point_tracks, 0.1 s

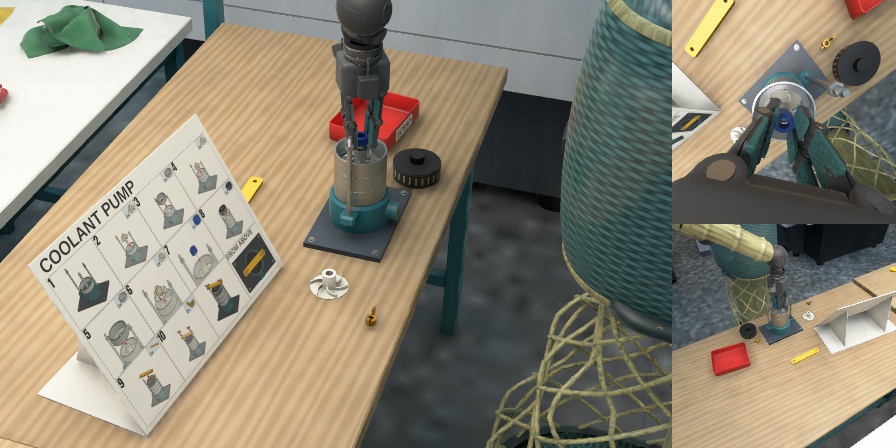R 43 -156 1748, 0 79 61, 98 -12 17, 21. Camera 1131, 0 -79 -61
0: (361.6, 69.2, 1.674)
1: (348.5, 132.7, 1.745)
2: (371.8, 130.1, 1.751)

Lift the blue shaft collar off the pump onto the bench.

0: (361.9, 53.8, 1.658)
1: (354.6, 117.9, 1.730)
2: (366.2, 116.6, 1.733)
